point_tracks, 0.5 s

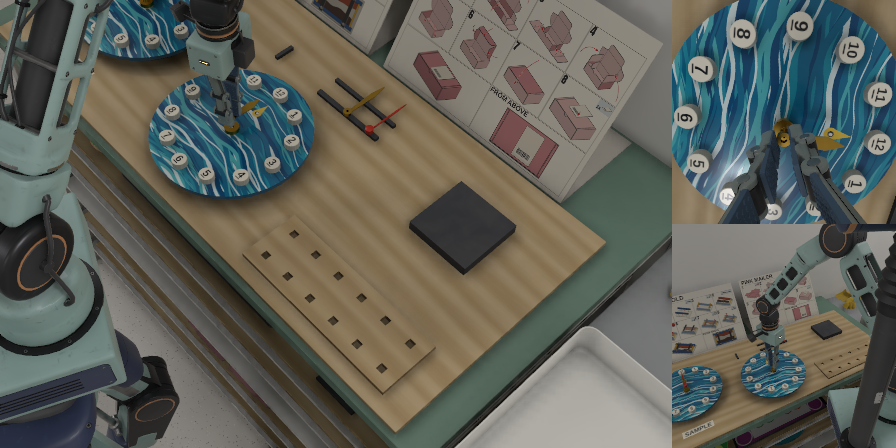R -175 -187 1458, -1 57 82, 42 -75 52, 13. Base. Camera 1192, 0 -56 -83
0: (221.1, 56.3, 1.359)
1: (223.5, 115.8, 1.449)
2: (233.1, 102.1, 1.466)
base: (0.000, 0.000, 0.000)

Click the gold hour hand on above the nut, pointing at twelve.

0: (222.1, 62.5, 1.370)
1: (226.3, 118.5, 1.464)
2: (232.1, 110.2, 1.474)
